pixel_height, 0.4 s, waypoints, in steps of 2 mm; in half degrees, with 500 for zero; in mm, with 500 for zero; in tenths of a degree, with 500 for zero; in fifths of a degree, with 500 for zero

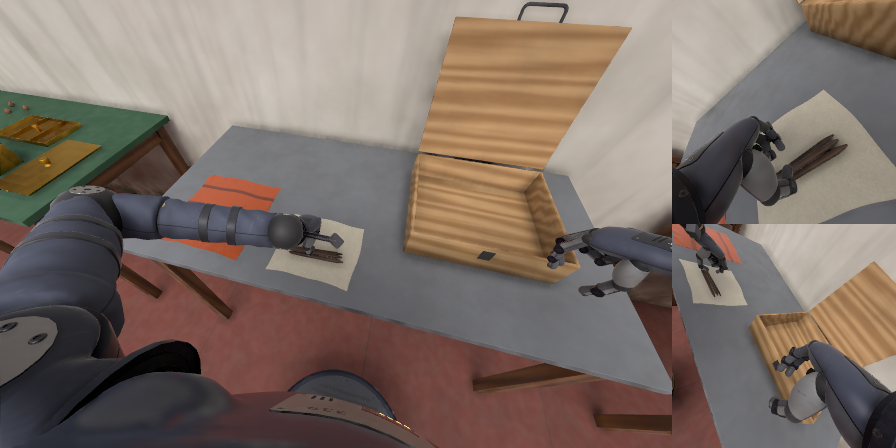R 412 383 187, 0 100 0, -34 0 94, 39, tips 15 20 124, 24 74 125, 6 74 125, -10 40 66, -22 39 60. L -64 578 379, 0 100 0, -22 0 -97, 12, tips 17 -28 109, 17 -67 113, 6 -43 77, -10 -40 66, -21 -39 60. Base. Head 15 52. Camera 1438, 0 79 62, 100 0 0

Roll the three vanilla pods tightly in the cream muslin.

R572274528500500500499t500500500i500500500m500500500r500499500l500500500 L313243430500500500584t499539514i506464513m500445550r500500500l500500500 B500500500 E500500
